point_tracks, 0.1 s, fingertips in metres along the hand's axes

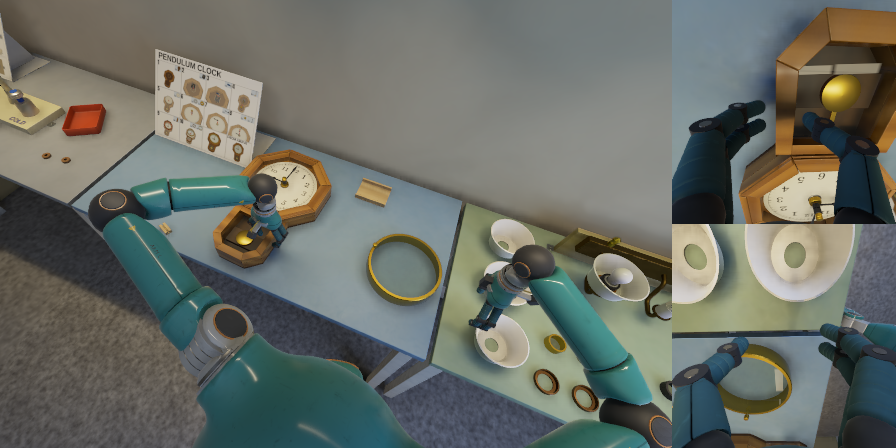R 368 210 812, -8 57 82, -35 75 -56, 79, tips 0 -49 145, 12 47 146, -12 48 146. L -207 38 969, -12 53 84, -89 -44 15, 41, tips 0 29 145, 12 -28 147, -12 -28 147. Base. Camera 907, 7 -56 -82
0: (502.3, 285.8, 0.714)
1: (480.2, 288.1, 0.840)
2: (476.6, 322.9, 0.784)
3 thumb: (0.000, -0.049, 0.145)
4 index: (0.012, 0.047, 0.146)
5 middle: (-0.012, 0.048, 0.146)
10: (264.7, 213.5, 0.869)
11: (258.9, 231.1, 0.974)
12: (275.8, 239.9, 0.965)
13 thumb: (0.000, 0.029, 0.145)
14 index: (0.012, -0.028, 0.147)
15 middle: (-0.012, -0.028, 0.147)
base: (0.000, 0.000, 0.000)

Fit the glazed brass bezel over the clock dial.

0: (487.0, 267.9, 0.755)
1: (467.6, 272.4, 0.881)
2: (464.5, 305.1, 0.825)
4 index: (0.012, 0.048, 0.146)
10: (276.1, 212.2, 0.862)
11: (265.7, 225.8, 0.974)
12: (289.9, 243.6, 0.951)
13 thumb: (0.000, 0.049, 0.145)
14 index: (0.012, -0.047, 0.147)
15 middle: (-0.012, -0.048, 0.147)
